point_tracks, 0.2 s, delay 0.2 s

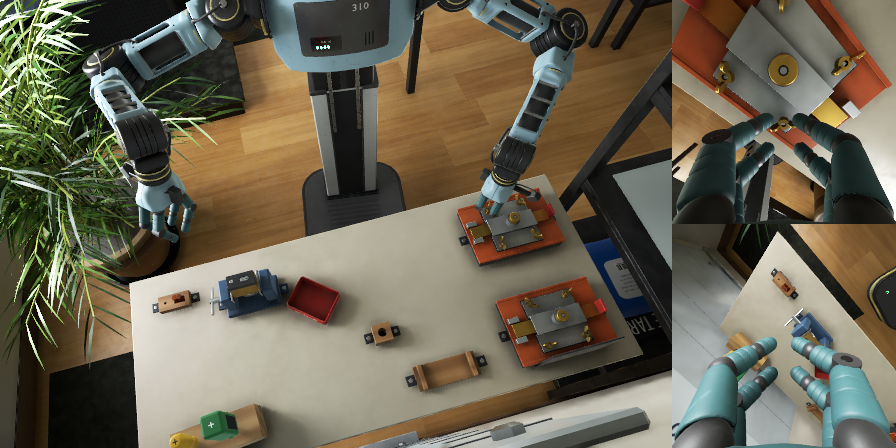R -327 8 922, -2 70 71, 51 -61 61, 14, tips 19 -15 131, 19 15 131, -19 15 131, -19 -15 131. L 394 -51 1173, 7 44 90, -56 76 -33, 18, tips 19 16 131, 19 -18 131, -19 -19 131, -19 19 131. Base. Camera 1138, -7 -43 -90
0: (156.0, 181.0, 0.836)
1: (165.1, 232.1, 0.911)
2: (177.4, 221.8, 0.932)
3: (0.019, -0.015, 0.131)
4: (0.019, 0.015, 0.131)
5: (-0.019, 0.015, 0.131)
6: (-0.019, -0.015, 0.131)
10: (501.6, 178.5, 1.066)
11: (486.2, 208.8, 1.167)
12: (493.0, 197.5, 1.180)
13: (0.019, 0.016, 0.131)
14: (0.019, -0.018, 0.131)
15: (-0.019, -0.019, 0.131)
16: (-0.019, 0.019, 0.131)
base: (0.000, 0.000, 0.000)

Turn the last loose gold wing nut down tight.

0: (156.0, 181.1, 0.836)
1: (165.0, 232.2, 0.911)
2: (177.5, 221.8, 0.932)
4: (0.019, 0.016, 0.131)
10: (500.8, 180.5, 1.073)
11: (486.3, 208.6, 1.177)
12: (491.5, 200.8, 1.185)
13: (0.019, 0.011, 0.131)
14: (0.019, -0.013, 0.131)
15: (-0.019, -0.013, 0.131)
16: (-0.019, 0.014, 0.131)
